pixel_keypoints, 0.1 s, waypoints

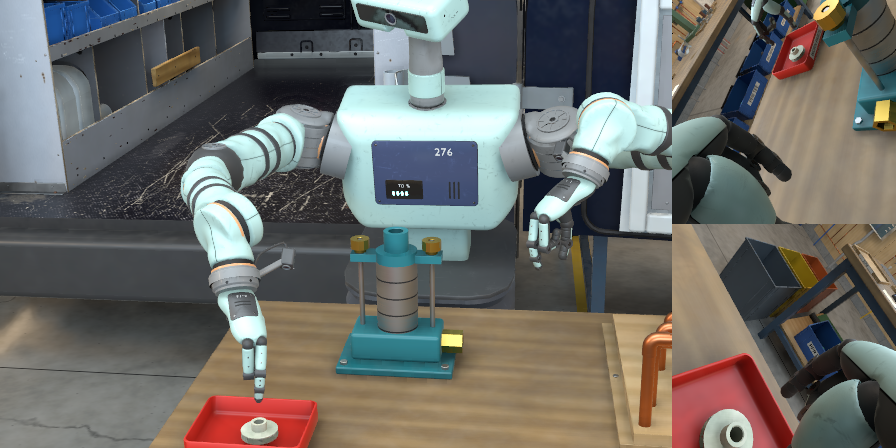R -102 199 1256, 4 95 32, 19 31 -93, 38, tips 13 5 104, 12 74 105, 5 36 62. L 302 47 1388, 5 95 32, 78 -24 58, 25, tips 13 -13 105, 13 -65 105, 6 -37 62. Base. Camera 673, -4 -95 -32

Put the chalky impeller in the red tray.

R409554505413669506418700503t499499500i500500500m500500500 L714426500724541501701554499t501501500i500500500m500500500 B500500500
